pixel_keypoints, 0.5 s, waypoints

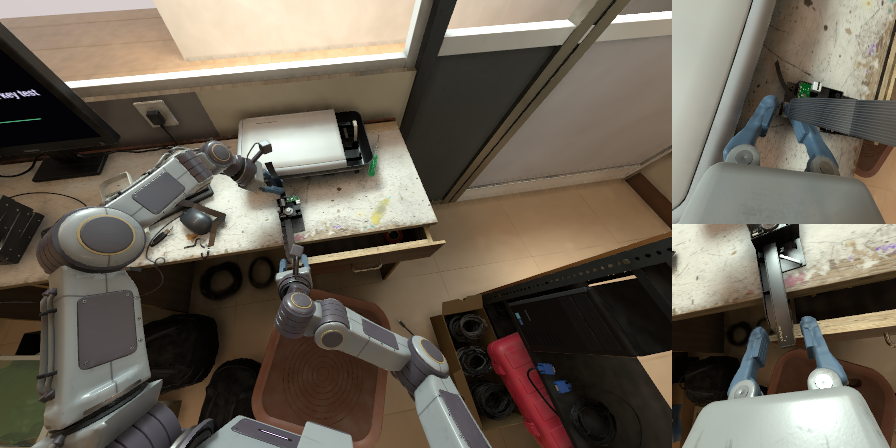R -106 99 570, -18 -37 91, 97 -21 11, 36. L -166 -108 640, 61 22 76, 24 86 -45, 14. Base. Camera 1326, 0 -46 -89

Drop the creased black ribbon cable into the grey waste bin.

R472613375456565399479556401 L371439418418461444415447443 B500500500
